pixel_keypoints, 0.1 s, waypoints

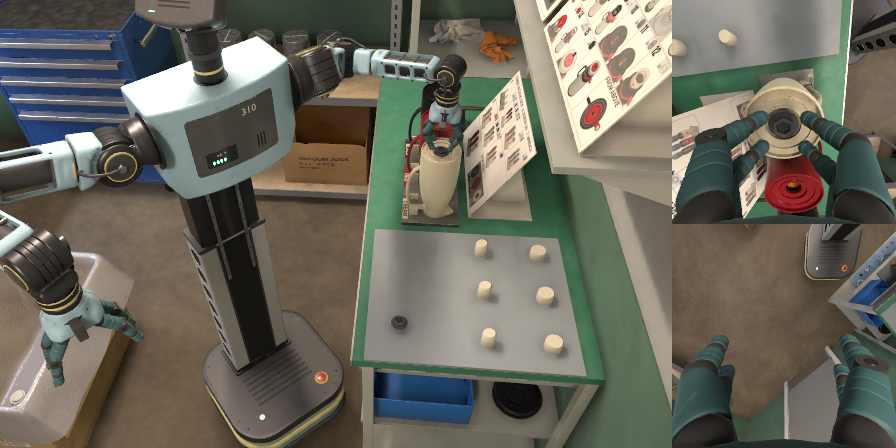R -391 201 927, 4 69 72, 81 -45 38, 112, tips 19 -66 131, 19 66 131, -19 66 131, -19 -66 131. L 292 -225 1578, 4 69 73, -97 -15 20, 32, tips 19 24 131, 19 -24 131, -19 -25 131, -19 24 131. Base. Camera 1284, -4 -69 -72

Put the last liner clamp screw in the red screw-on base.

R231620500219718500298654500 L601363458586415461609420460t500501500i500499500m500499500r500501500 B500500500
